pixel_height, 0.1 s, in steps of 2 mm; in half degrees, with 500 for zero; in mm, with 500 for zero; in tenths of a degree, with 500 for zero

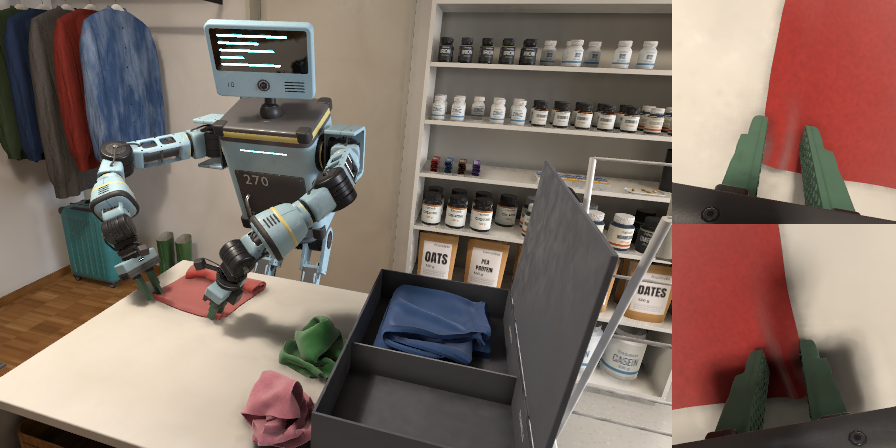R -506 650 1128, 42 90 -12, -43 8 -90, 25. L -303 647 1035, -37 89 25, 42 -8 90, 26. Base. Camera 1467, 1 35 94, 100 -4 0

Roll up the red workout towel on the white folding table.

R154292407500500500494 L216311409501500500493 B500500500
